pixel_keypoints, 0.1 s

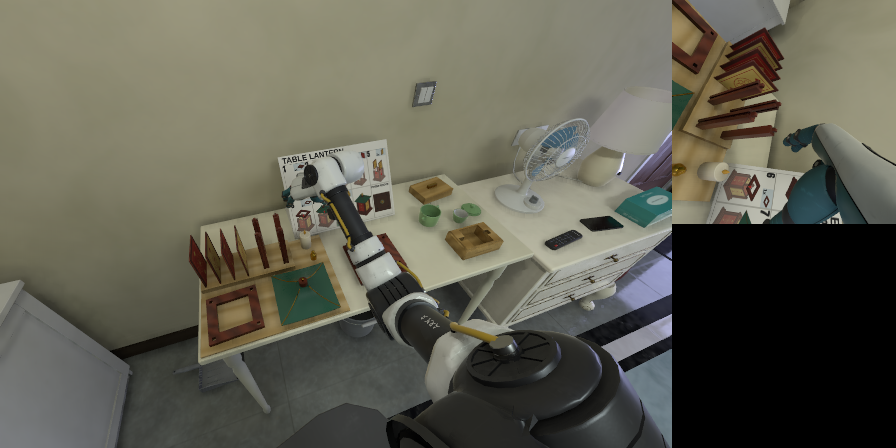R -81 -61 804, 3 29 96, -100 -4 4, 96, tips 15 -12 123, 23 106 124, 6 106 125, -10 40 66, -21 39 59. Base. Head -34 43. Camera 752, 0 -73 -69

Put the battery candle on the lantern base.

R465444514488470512453468511t500508501i500489501m500492500r500500500l501500501 B500500500
